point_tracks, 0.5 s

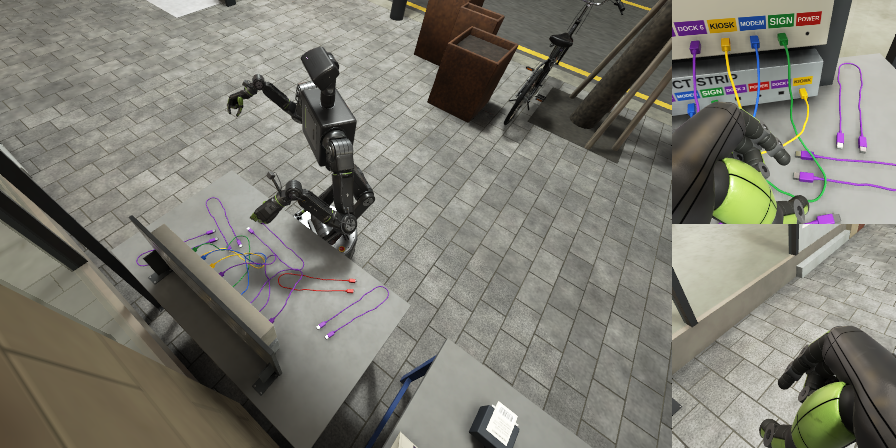R -574 -624 1743, -28 91 32, -93 -34 14, 18, tips 15 24 124, 15 70 125, 6 43 74, -10 40 66, -21 39 59. L -341 -44 1332, -54 16 82, 56 -66 50, 18, tips 15 -23 124, 15 -70 125, 6 -43 74, -10 -41 66, -22 -39 60. Base. Camera 1310, 8 -56 -82
0: (236.7, 89.8, 1.705)
1: (235.9, 113.1, 1.741)
2: (229.9, 111.1, 1.746)
3: (0.015, 0.024, 0.124)
4: (0.015, 0.070, 0.125)
5: (0.006, 0.043, 0.074)
6: (-0.010, 0.040, 0.066)
7: (-0.021, 0.039, 0.059)
10: (265.6, 207.1, 1.233)
11: (258.6, 209.8, 1.341)
12: (252.4, 215.6, 1.322)
13: (0.015, -0.023, 0.124)
14: (0.015, -0.070, 0.125)
15: (0.006, -0.043, 0.074)
16: (-0.010, -0.041, 0.066)
17: (-0.022, -0.039, 0.060)
base: (0.000, 0.000, 0.000)

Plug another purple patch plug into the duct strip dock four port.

6: (-0.010, 0.041, 0.066)
10: (261.6, 220.1, 1.343)
11: (256.9, 220.7, 1.454)
12: (250.5, 225.8, 1.436)
14: (0.015, -0.071, 0.125)
17: (-0.021, -0.039, 0.059)
